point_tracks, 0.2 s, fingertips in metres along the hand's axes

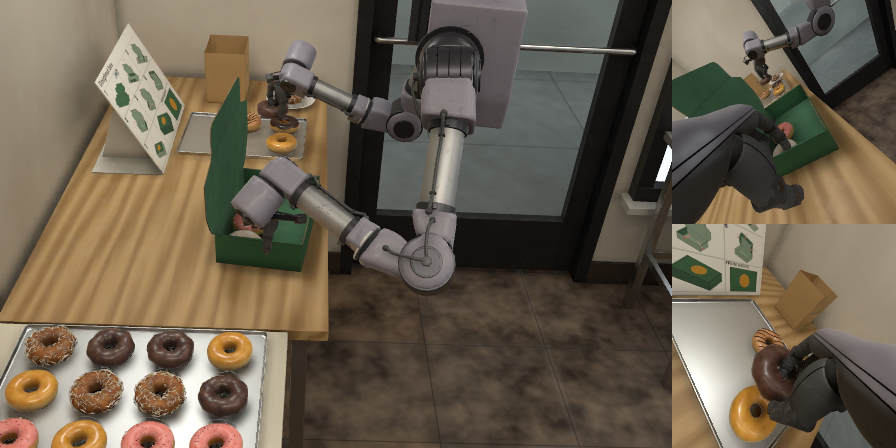R -163 -319 2123, -5 82 57, -44 -53 72, 15, tips 15 25 124, 22 67 125, 5 44 67, -12 41 59, -27 39 53. L -141 27 1561, -6 71 70, 2 70 -71, 30, tips 15 -16 124, 23 -77 126, 5 -44 74, -11 -40 66, -27 -37 60. Base. Camera 1922, 5 -82 -57
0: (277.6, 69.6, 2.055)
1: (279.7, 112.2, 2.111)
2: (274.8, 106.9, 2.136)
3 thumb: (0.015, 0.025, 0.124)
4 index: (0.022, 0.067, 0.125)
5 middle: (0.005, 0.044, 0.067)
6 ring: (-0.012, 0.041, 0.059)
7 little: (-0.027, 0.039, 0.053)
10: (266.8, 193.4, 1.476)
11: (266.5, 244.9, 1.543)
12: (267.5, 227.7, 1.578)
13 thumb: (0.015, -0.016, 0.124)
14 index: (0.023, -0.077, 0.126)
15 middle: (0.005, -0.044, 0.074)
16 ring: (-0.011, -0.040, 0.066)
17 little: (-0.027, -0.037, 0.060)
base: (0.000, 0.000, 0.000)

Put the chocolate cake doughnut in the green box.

0: (278.0, 69.9, 2.055)
1: (279.0, 111.3, 2.116)
2: (276.2, 108.2, 2.131)
3 thumb: (0.016, 0.029, 0.123)
4 index: (0.022, 0.063, 0.124)
5 middle: (0.005, 0.045, 0.066)
6 ring: (-0.011, 0.041, 0.059)
10: (267.3, 193.8, 1.476)
11: (267.0, 245.2, 1.543)
12: (268.0, 228.0, 1.578)
13 thumb: (0.015, -0.015, 0.124)
base: (-0.024, 0.047, 0.031)
